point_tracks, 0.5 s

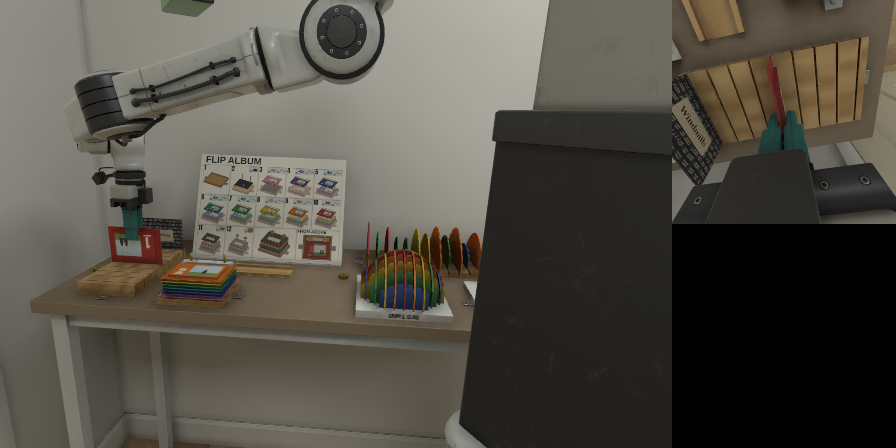R -494 24 1005, -4 98 22, -6 22 -97, 7. Base. Camera 372, 4 -97 -25
0: (129.5, 183.9, 0.979)
1: (135.9, 231.5, 1.018)
2: (129.9, 234.1, 0.992)
base: (0.000, 0.000, 0.000)

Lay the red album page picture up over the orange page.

0: (126.1, 159.3, 0.946)
1: (134.7, 207.6, 0.996)
2: (132.4, 210.2, 0.978)
